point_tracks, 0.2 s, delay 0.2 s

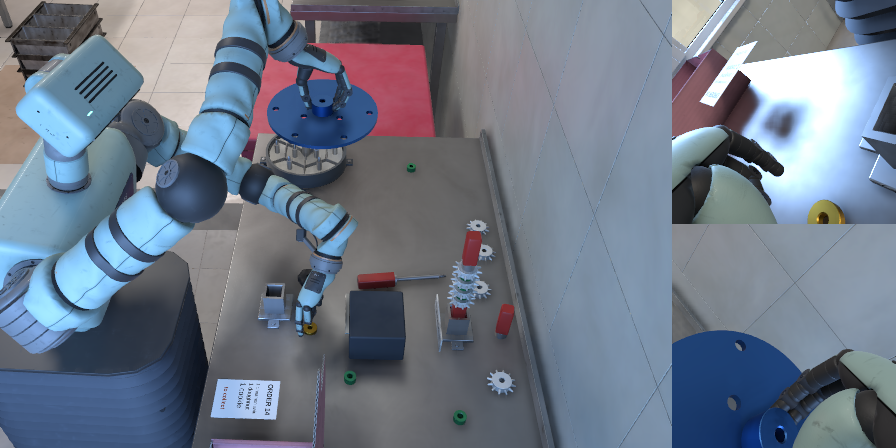R -21 -200 1053, 0 72 69, 100 -6 6, 28, tips 12 17 104, 16 58 105, 4 58 105. L -53 190 1307, 0 72 69, 41 -63 66, 49, tips 13 2 104, 13 -81 105, 5 -36 63. Base. Camera 1089, 0 -72 -69
0: (321.2, 33.6, 0.970)
1: (307.6, 101.8, 1.051)
2: (336.9, 100.4, 1.054)
3: (0.012, 0.017, 0.104)
4: (0.016, 0.058, 0.105)
5: (0.004, 0.058, 0.105)
10: (307.3, 277.1, 1.224)
11: (316.3, 303.9, 1.330)
12: (301.6, 328.4, 1.285)
13: (0.013, 0.002, 0.104)
14: (0.013, -0.081, 0.105)
15: (0.005, -0.036, 0.063)
base: (0.000, 0.000, 0.000)

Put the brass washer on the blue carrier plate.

0: (320.8, 32.6, 0.969)
1: (311.8, 100.8, 1.051)
2: (332.0, 99.8, 1.053)
3: (0.014, 0.043, 0.096)
4: (0.017, 0.040, 0.099)
5: (0.004, 0.048, 0.102)
10: (307.2, 282.9, 1.236)
11: (314.3, 312.2, 1.336)
12: (303.7, 330.0, 1.303)
13: (0.013, -0.009, 0.094)
14: (0.013, -0.070, 0.096)
